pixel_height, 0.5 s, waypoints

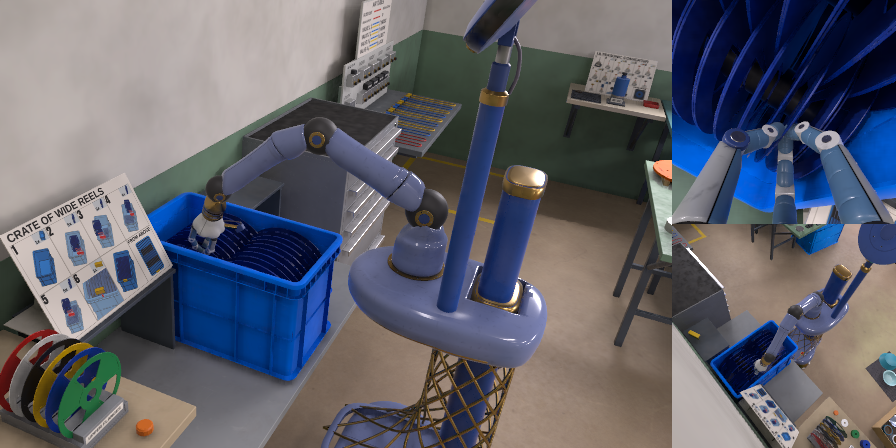R -311 965 1574, -24 94 25, -38 15 -91, 0, tips 0 -7 146, 5 5 145, -4 5 146. Base. Camera 1293, 5 47 88, 100 -10 0

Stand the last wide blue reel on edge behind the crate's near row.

R202249322501500500500t500498500i501500500m498500500 B500500500
